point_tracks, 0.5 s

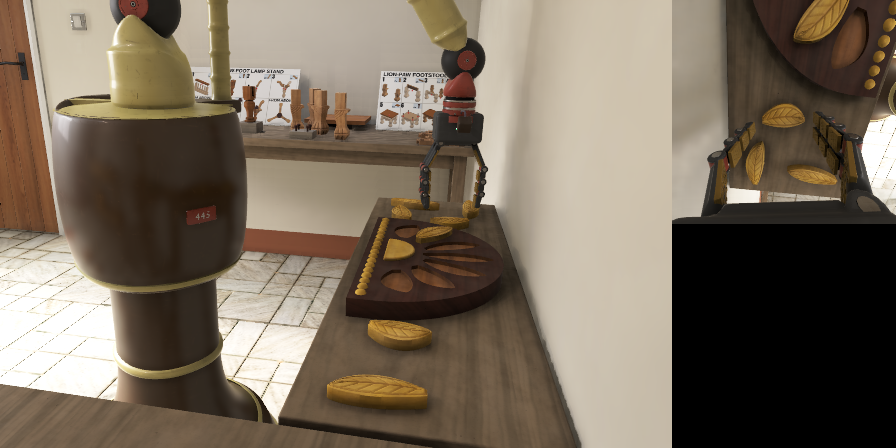R 239 -50 1088, -1 95 31, -100 -2 2, 92. Camera 1103, 2 -95 -31
0: (455.1, 141.2, 1.051)
1: (477.4, 199.5, 1.087)
2: (423.1, 198.3, 1.089)

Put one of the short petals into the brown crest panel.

0: (455.4, 142.8, 1.053)
1: (477.5, 201.0, 1.089)
2: (423.3, 199.8, 1.091)
